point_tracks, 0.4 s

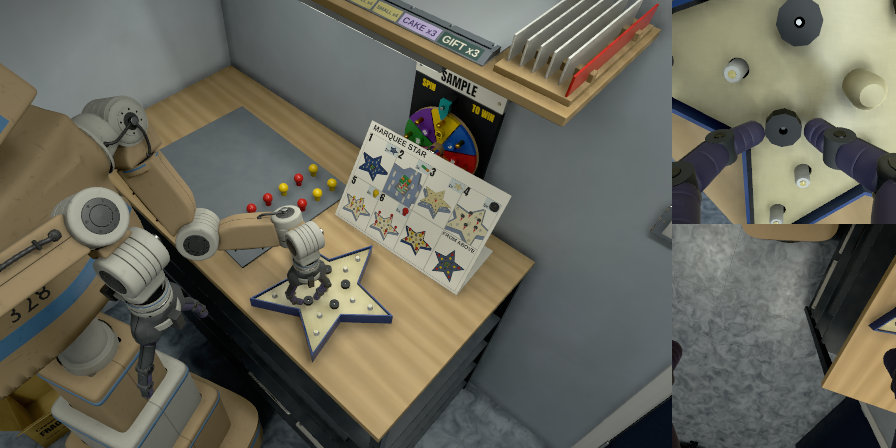R -253 197 812, -1 64 77, 41 -70 59, 126, tips 0 -74 146, 0 74 147. L -69 184 1280, -1 64 77, 94 -26 23, 25, tips 0 21 146, 0 -20 146. Base. Camera 1158, 1 -64 -77
0: (155.4, 309.0, 0.719)
1: (146.1, 388.7, 0.769)
2: (200.8, 310.6, 0.854)
3: (0.000, -0.074, 0.146)
4: (0.000, 0.074, 0.147)
10: (305.7, 269.7, 1.187)
11: (315.9, 294.4, 1.285)
12: (298.8, 299.6, 1.275)
13: (0.000, 0.021, 0.146)
14: (0.000, -0.020, 0.146)
base: (0.000, 0.000, 0.000)

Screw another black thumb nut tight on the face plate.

0: (155.4, 309.2, 0.719)
1: (146.0, 388.8, 0.769)
2: (200.8, 310.6, 0.854)
10: (305.4, 268.4, 1.182)
11: (309.8, 287.9, 1.289)
12: (304.1, 303.9, 1.260)
13: (0.000, 0.022, 0.146)
14: (0.000, -0.021, 0.146)
